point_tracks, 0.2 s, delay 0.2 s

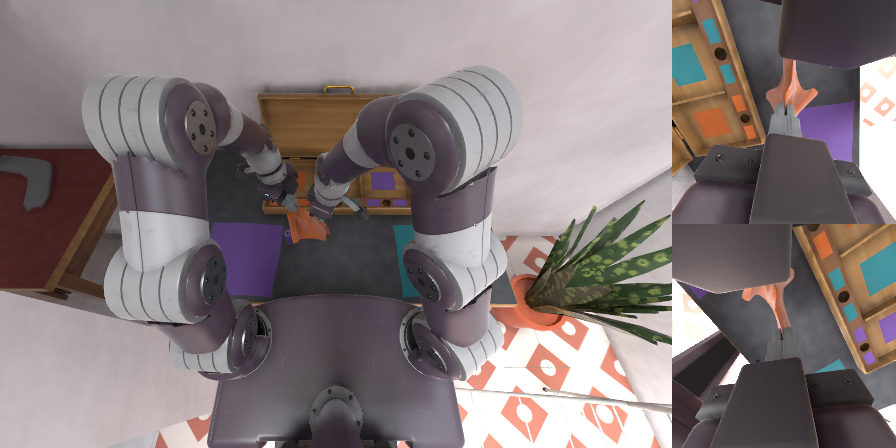R -36 -21 685, -17 38 91, 38 -83 41, 4. L -120 -50 702, 21 54 81, -40 81 -43, 2. Base. Head 0 60. Camera 1576, 0 -50 -87
0: (327.9, 193.7, 0.576)
1: (319.9, 218.9, 0.680)
2: (323.4, 211.8, 0.690)
10: (273.7, 174.8, 0.604)
11: (289.6, 208.1, 0.697)
12: (293.4, 202.0, 0.706)
base: (0.000, 0.000, 0.000)
head: (-0.001, 1.046)

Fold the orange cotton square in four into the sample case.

0: (305.6, 173.1, 0.603)
1: (300.9, 200.9, 0.706)
2: (302.6, 193.0, 0.717)
10: (247.6, 168.5, 0.611)
11: (268.8, 198.2, 0.712)
12: (270.5, 192.1, 0.720)
head: (-0.002, 1.044)
